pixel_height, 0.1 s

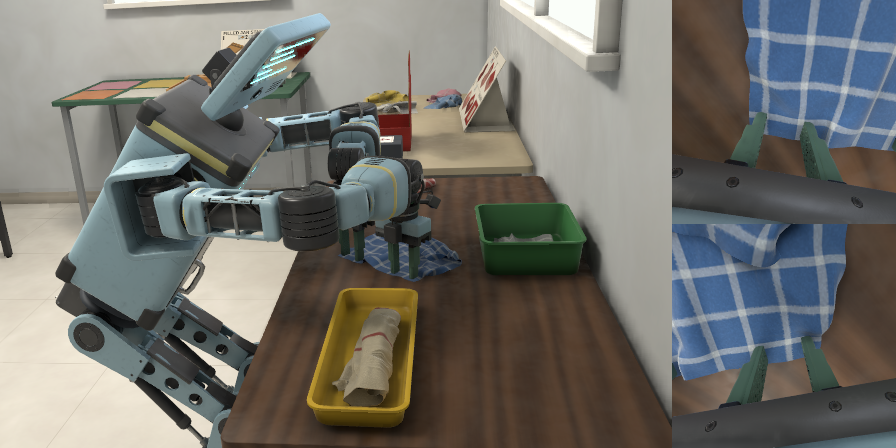R 108 631 1372, 1 100 1, 75 0 -67, 38. L 0 632 1481, 1 100 0, 64 -1 -77, 38. Base. Camera 645, -2 35 93, 100 6 0

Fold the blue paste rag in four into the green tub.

R403270011500500501499 L351253011500500500500 B500500500
